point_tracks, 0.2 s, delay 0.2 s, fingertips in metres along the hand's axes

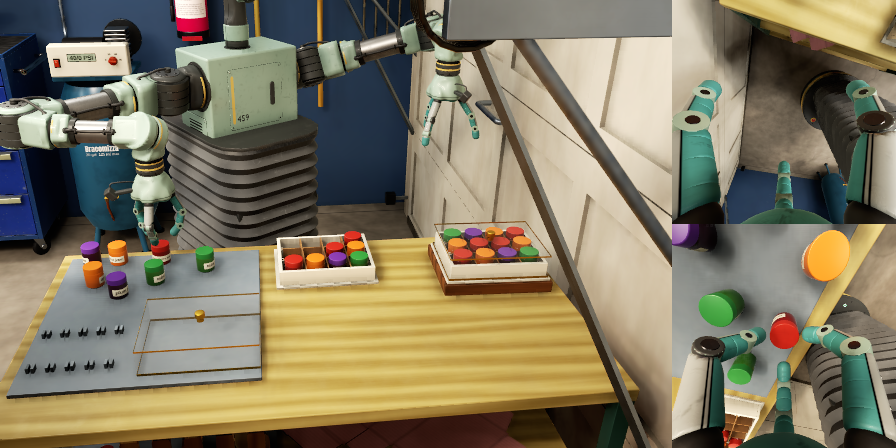R -402 20 1486, 0 90 45, 4 -45 89, 49, tips 0 -32 146, 28 16 146, -29 16 146. L 270 -232 1659, -1 89 45, -62 35 -70, 142, tips 0 82 147, 71 -41 147, -71 -41 147. Base. Camera 769, 0 -89 -45
0: (151.2, 183.2, 1.433)
1: (153.5, 239.1, 1.455)
2: (162.0, 225.2, 1.517)
3 thumb: (0.000, -0.032, 0.146)
4 index: (0.028, 0.016, 0.146)
5 middle: (-0.029, 0.016, 0.146)
10: (445.7, 84.4, 1.605)
11: (424.9, 139.6, 1.602)
12: (457.5, 123.6, 1.716)
13 thumb: (0.000, 0.082, 0.147)
14 index: (0.071, -0.041, 0.147)
15 middle: (-0.071, -0.041, 0.147)
base: (0.000, 0.000, 0.000)

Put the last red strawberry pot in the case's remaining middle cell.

0: (151.1, 184.2, 1.434)
1: (153.4, 240.0, 1.457)
2: (161.5, 226.1, 1.518)
5 middle: (-0.028, 0.016, 0.146)
10: (445.8, 84.6, 1.605)
11: (425.1, 139.8, 1.602)
12: (457.7, 123.7, 1.716)
